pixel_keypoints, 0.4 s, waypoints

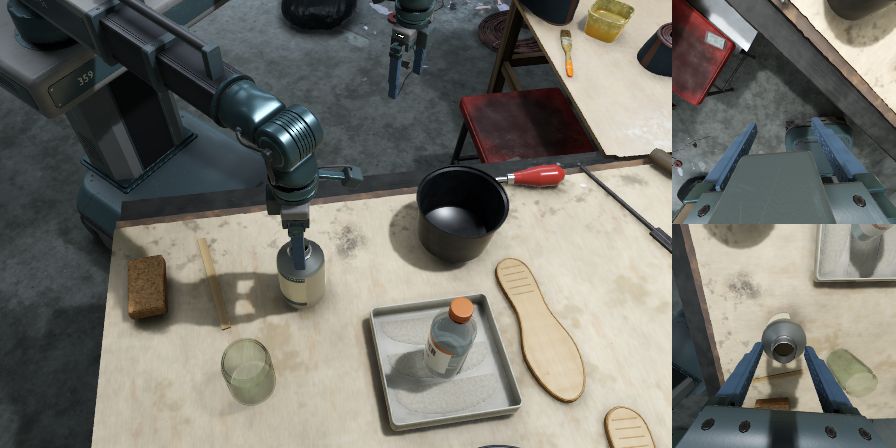R -58 32 895, 0 59 81, 4 81 -59, 61. L 140 -288 1125, 0 58 81, -60 65 -47, 80. Camera 894, 0 -59 -81

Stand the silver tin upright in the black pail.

R458459500462514487462546513 L574207500
